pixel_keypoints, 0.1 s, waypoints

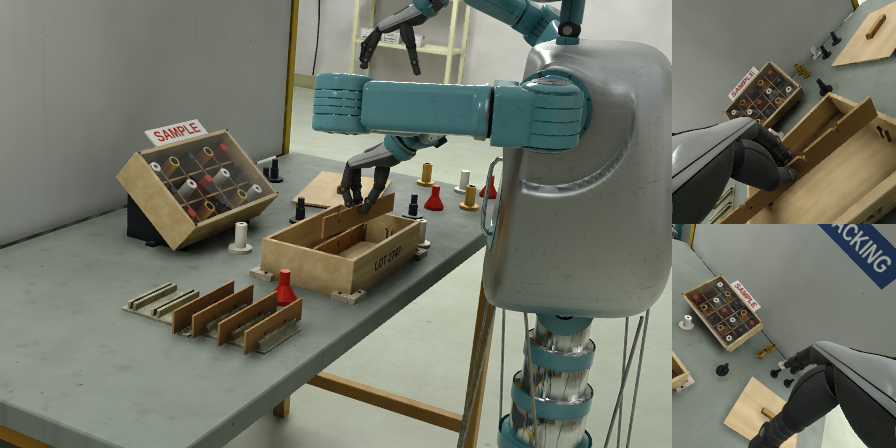R 117 -339 2020, -8 95 30, -95 -16 27, 96, tips 15 -12 123, 21 106 124, 4 106 125. L 49 -33 1772, -15 95 29, 88 26 -40, 0, tips 15 -41 124, 24 -54 126, 5 -55 125. Base. Camera 628, 8 -95 -30

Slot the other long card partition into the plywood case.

R558179500 L536383501529477501520473501t502481492i498509496m500509496 B500500500
